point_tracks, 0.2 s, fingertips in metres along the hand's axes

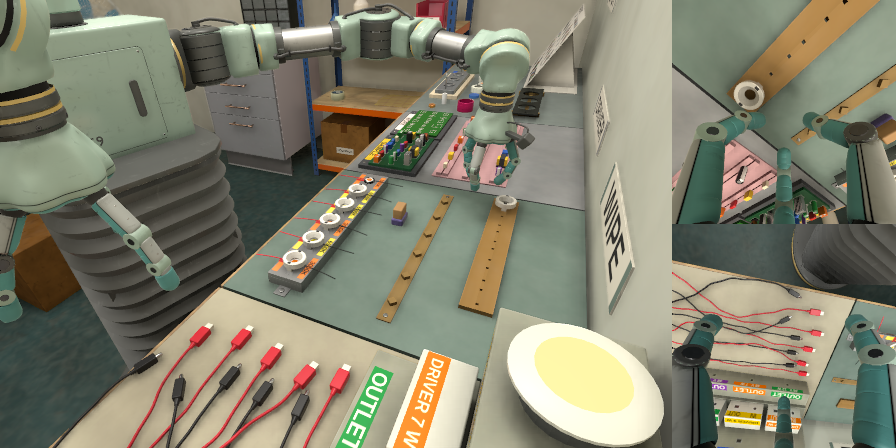R -245 44 403, 6 83 56, 73 -42 54, 142, tips 0 -82 147, 71 41 147, -71 41 147. L 308 -97 814, 5 82 56, -63 46 -62, 49, tips 0 33 147, 28 -16 146, -28 -16 146. Base. Camera 470, -6 -83 -56
0: (45.4, 159.3, 0.336)
1: (8.5, 306.5, 0.359)
2: (174.3, 231.2, 0.447)
3 thumb: (0.000, -0.082, 0.147)
4 index: (0.071, 0.041, 0.147)
5 middle: (-0.071, 0.041, 0.147)
10: (491.4, 121.7, 0.746)
11: (474.4, 183.5, 0.793)
12: (487.3, 170.7, 0.836)
13 thumb: (0.000, 0.033, 0.147)
14 index: (0.028, -0.016, 0.146)
15 middle: (-0.028, -0.016, 0.146)
base: (0.000, 0.000, 0.000)

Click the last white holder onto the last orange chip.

0: (45.2, 159.6, 0.335)
1: (8.5, 306.8, 0.359)
2: (174.3, 231.3, 0.447)
10: (515.8, 130.1, 0.748)
11: (498.4, 191.4, 0.794)
12: (510.1, 178.1, 0.836)
13 thumb: (0.000, 0.032, 0.147)
15 middle: (-0.028, -0.017, 0.146)
